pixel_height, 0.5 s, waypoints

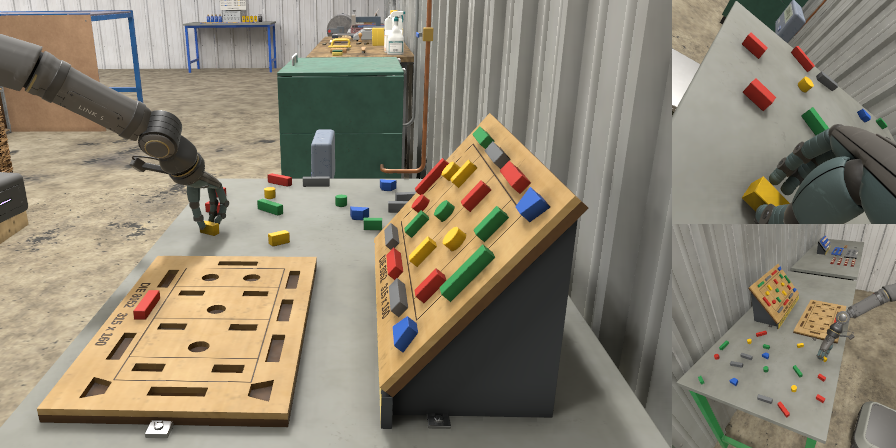R -250 407 1141, 0 100 0, 53 0 85, 19, tips 13 24 105, 18 55 105, 3 57 105. Base. Camera 433, 0 34 94, 100 1 0

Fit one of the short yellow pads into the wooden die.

R207218029500500500481t500505500i500495500m501495501
